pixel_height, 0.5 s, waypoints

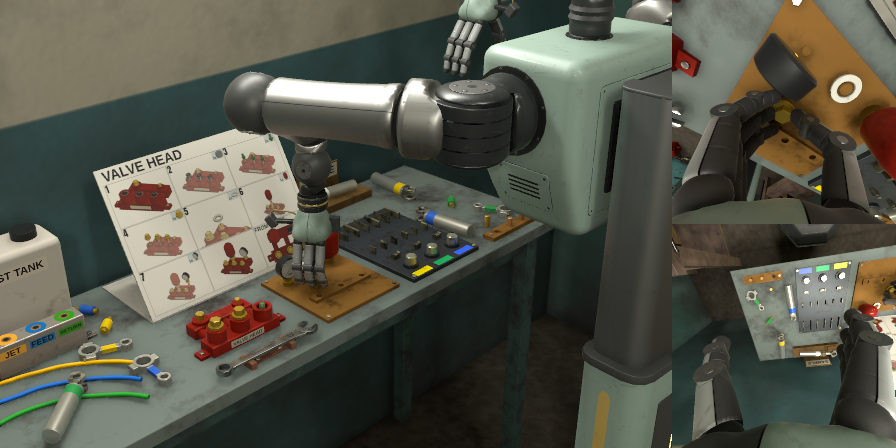R 287 477 1760, 0 100 0, -77 0 -64, 126, tips 0 -75 145, 23 74 147, 0 74 147, -23 74 147. L -67 846 1519, -2 100 -7, 23 7 97, 15, tips 0 16 144, 23 -13 146, 0 -17 147, -23 -12 146. Base. Camera 873, -1 43 90, 100 3 0

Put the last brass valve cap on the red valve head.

R479059396 L312268044500495500485t500493497i500503499m500508498r500503499 B500500500
